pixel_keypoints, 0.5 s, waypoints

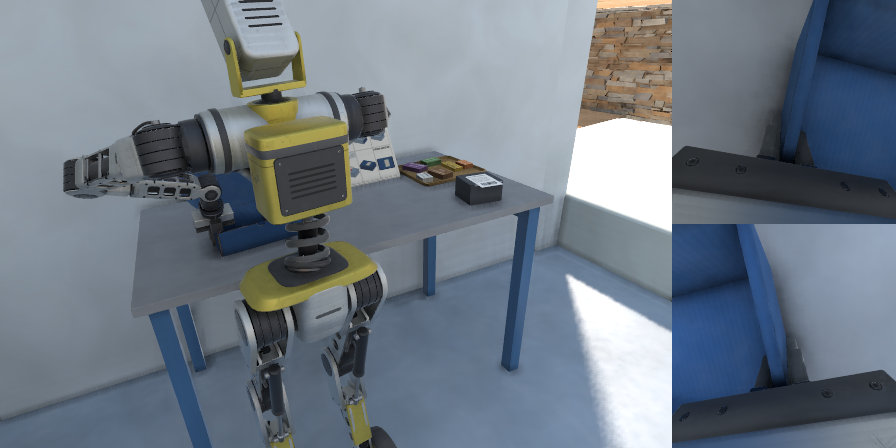R -140 -12 1368, -8 73 68, 89 -26 38, 9. L -366 51 1269, -9 72 69, 89 -25 38, 10. Base. Camera 575, -8 -90 -42

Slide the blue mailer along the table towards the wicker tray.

R457456504455498506460496503 L377490507386530505379533508 B500500499
